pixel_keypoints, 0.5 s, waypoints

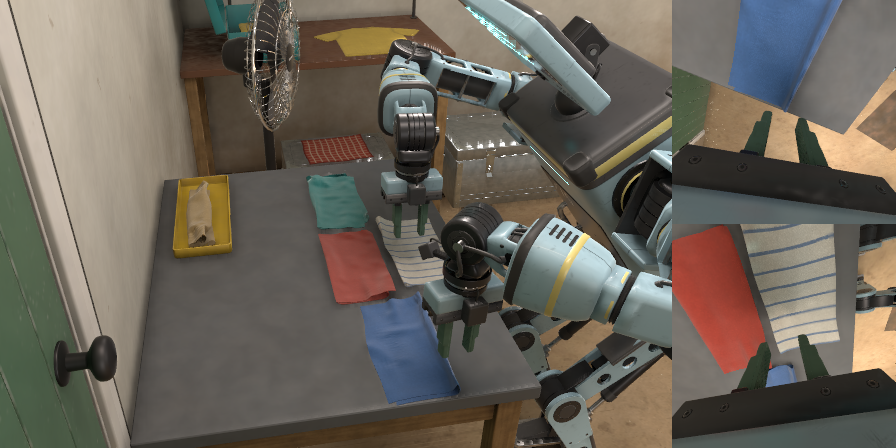R 147 11 1295, 1 87 49, 99 -9 14, 38. L 188 190 1009, -1 85 53, 94 -16 29, 32. Base. Camera 1554, -2 -85 -53

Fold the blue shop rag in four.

R582480426568569427594564426 L623588520633675515602681523 B500500500
